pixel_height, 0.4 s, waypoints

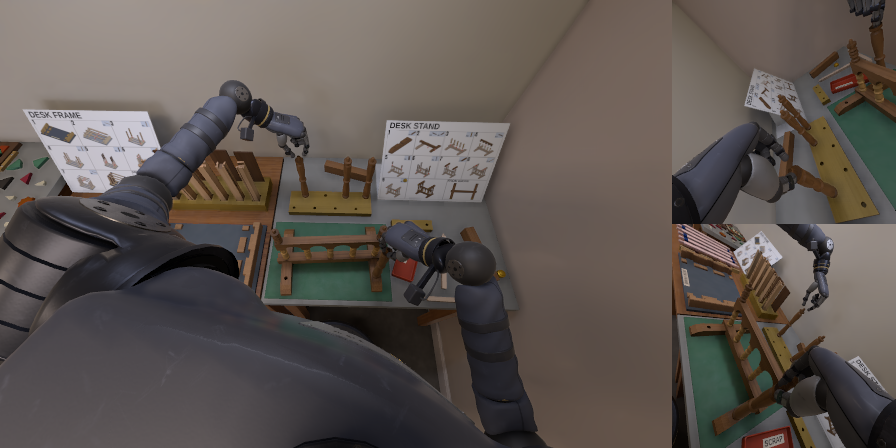R 131 567 223, -7 99 10, -62 -12 77, 0, tips 15 41 124, 15 61 126, 6 45 63, -10 43 56, -22 41 51. L -115 556 543, 9 100 1, -99 9 -14, 9, tips 15 -30 124, 15 -64 126, 7 -43 74, -10 -40 66, -21 -39 60. Base. Head 27 62. Camera 802, 0 88 47, 100 0 0

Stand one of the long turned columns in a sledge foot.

R388256211499500500500t501506498i502489497m500500500r500500499l500500499 L298152244499499501501t499499500i500500500m500500500r500500500l501501500 B500500500
